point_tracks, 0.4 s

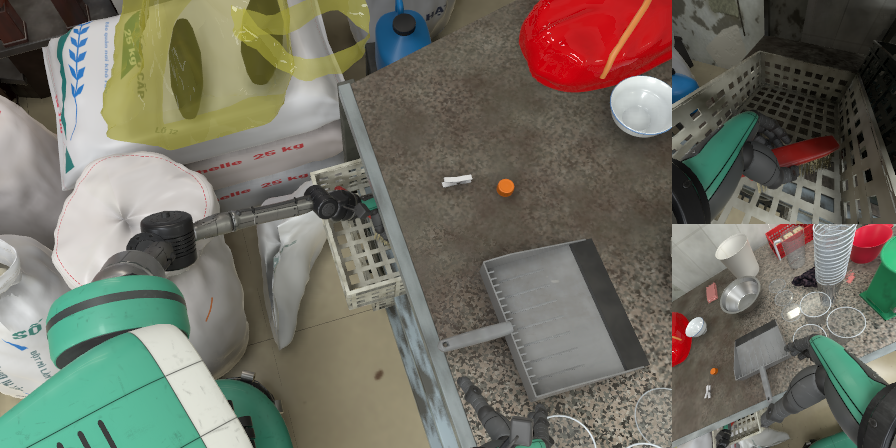R 219 231 937, -4 -48 87, 88 40 26, 96, tips 15 -12 123, 21 106 124, 4 106 125, -13 107 122, -28 104 102. L 145 15 1596, 53 68 51, -63 71 -31, 35, tips 16 -18 125, 21 -68 126, 4 -68 126, -13 -65 122, -28 -64 109. Camera 2001, -5 -38 -92
0: (526.9, 471.3, 0.832)
1: (465.0, 384.0, 0.922)
2: (537.7, 413.7, 0.952)
3: (0.015, -0.012, 0.123)
4: (0.021, 0.106, 0.124)
5: (0.004, 0.106, 0.125)
6: (-0.013, 0.107, 0.122)
7: (-0.028, 0.104, 0.102)
10: (373.2, 191.8, 1.536)
11: (392.7, 238.6, 1.588)
12: (407.5, 220.8, 1.605)
13: (0.016, -0.018, 0.125)
14: (0.021, -0.068, 0.126)
15: (0.004, -0.068, 0.126)
16: (-0.013, -0.065, 0.122)
17: (-0.028, -0.064, 0.109)

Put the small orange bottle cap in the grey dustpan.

0: (526.8, 471.4, 0.832)
1: (464.9, 384.1, 0.922)
2: (537.6, 413.7, 0.952)
10: (373.2, 191.7, 1.536)
11: (389.3, 242.6, 1.584)
12: (410.8, 216.8, 1.609)
13: (0.016, -0.007, 0.124)
14: (0.021, -0.084, 0.125)
15: (0.004, -0.084, 0.125)
16: (-0.013, -0.083, 0.122)
17: (-0.028, -0.084, 0.110)
